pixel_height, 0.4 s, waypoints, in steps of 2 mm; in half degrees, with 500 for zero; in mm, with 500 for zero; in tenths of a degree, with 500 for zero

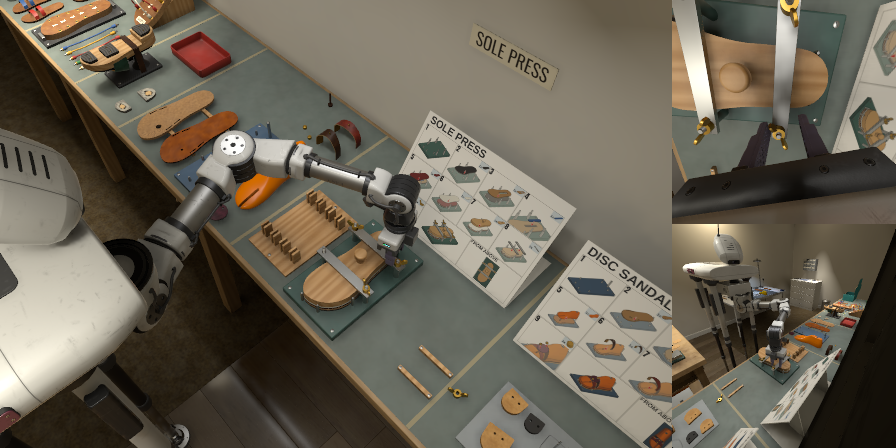R 128 1106 730, 1 100 1, 50 -1 87, 40. Base. Camera 2043, -1 80 59, 100 1 0

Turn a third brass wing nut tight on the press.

R405244468500468501499 B500500500
